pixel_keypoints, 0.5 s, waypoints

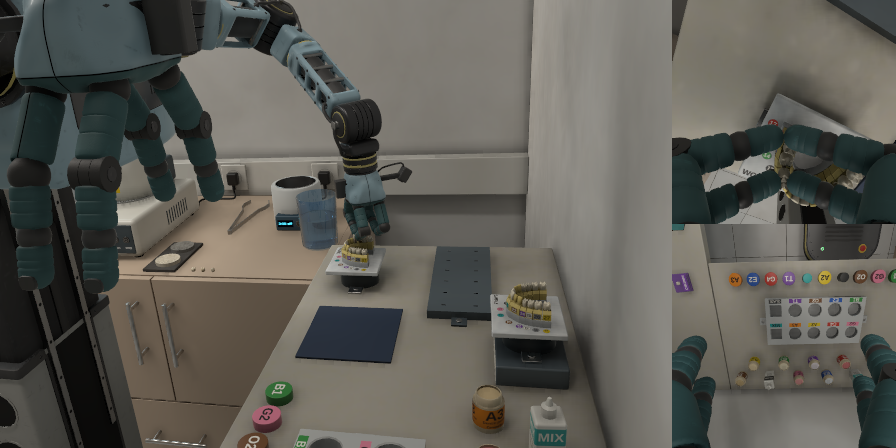R -118 -4 355, 8 93 36, 23 -37 90, 112, tips 19 -66 131, 19 66 131, -19 66 131, -19 -66 131. L 58 30 1092, 11 93 36, 24 33 -91, 0, tips 19 8 108, 19 -8 108, -19 -10 109, -19 10 109. Base. Camera 489, -8 -93 -36

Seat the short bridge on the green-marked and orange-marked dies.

R256167499t500500500i500500500m500500500r500500500 L525434501532530502529524501t500500500i500500500m500501499r500499499 B500500500
